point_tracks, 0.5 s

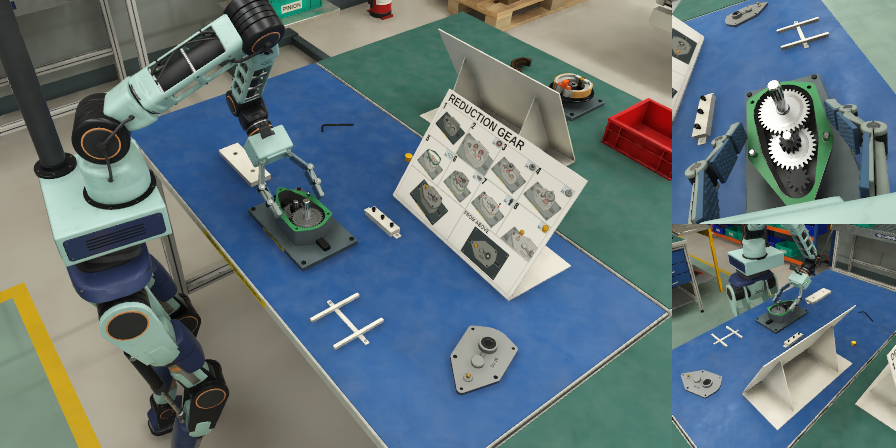R -89 -52 1517, 47 88 -10, -82 39 -42, 104. Base. Camera 1057, -1 -74 -67
0: (273.5, 156.8, 1.530)
1: (318.9, 191.1, 1.543)
2: (274.5, 211.0, 1.491)
base: (0.000, 0.000, 0.000)

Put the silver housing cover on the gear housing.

0: (273.5, 157.1, 1.530)
1: (321.0, 190.5, 1.546)
2: (272.3, 212.3, 1.489)
